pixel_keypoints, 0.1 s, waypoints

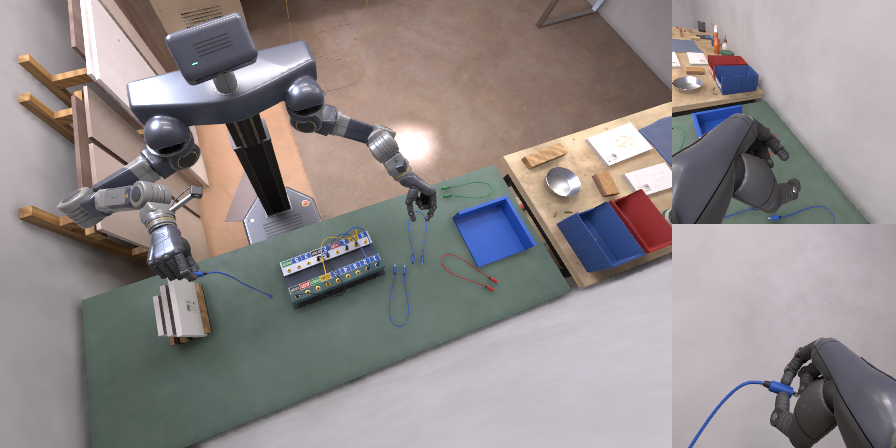R -317 125 691, 43 86 29, 25 19 -95, 1, tips 18 35 106, 20 57 108, 6 45 62, -10 43 56, -22 42 51. L 255 -21 920, 3 94 34, -100 4 -3, 14, tips 15 -26 124, 15 -67 125, 6 -43 74, -10 -41 66, -22 -39 59. Base. Camera 2131, 1 -35 -94

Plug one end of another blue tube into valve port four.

R330513500361579495360583505t501506497i501494497m500499501r499499500l501499500 L586429499575489500590488500t500500500i500500500m500500500r500500500l501499500 B500500500
